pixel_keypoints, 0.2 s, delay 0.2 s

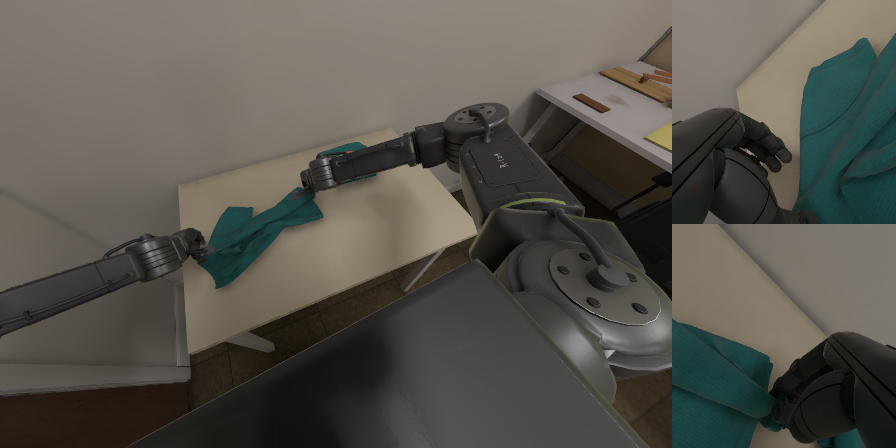R -80 -97 711, -2 50 86, -44 -78 44, 0, tips 11 39 102, 18 46 106, 3 49 106, -11 40 102, -24 42 92. L -361 72 613, -2 52 86, 41 78 -46, 43, tips 13 -11 104, 17 -67 105, 4 -67 105, -11 -67 102, -23 -70 92. Base. Camera 599, 0 -54 -84

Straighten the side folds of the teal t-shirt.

R470411500t506526484i498481491m501488494r500500500l500501500 L348464527375518521371488525t500500500i500500500m500500500r500500500l500500500 B500500500
